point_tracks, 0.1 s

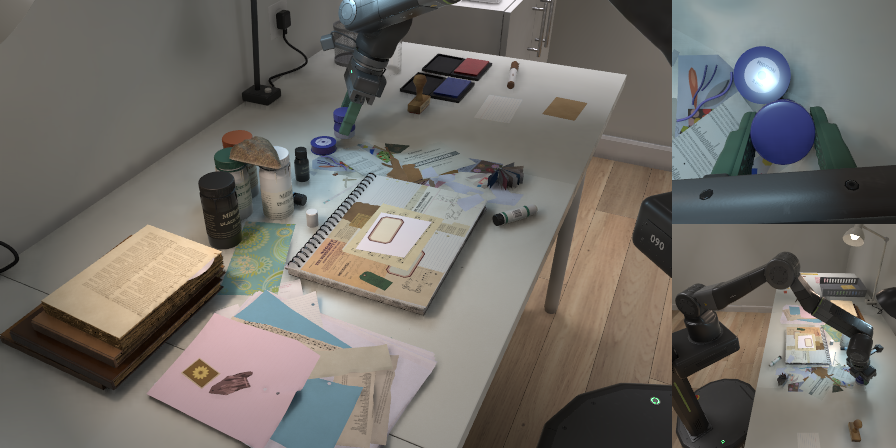R 16 -202 1334, -34 79 51, -9 -57 82, 42. Camera 1385, -3 -82 -57
0: (365.1, 67.5, 1.273)
1: (344.8, 129.0, 1.309)
2: (341.8, 115.3, 1.360)

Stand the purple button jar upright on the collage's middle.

0: (368.1, 51.3, 1.232)
1: (346.9, 114.8, 1.270)
2: (343.9, 102.1, 1.317)
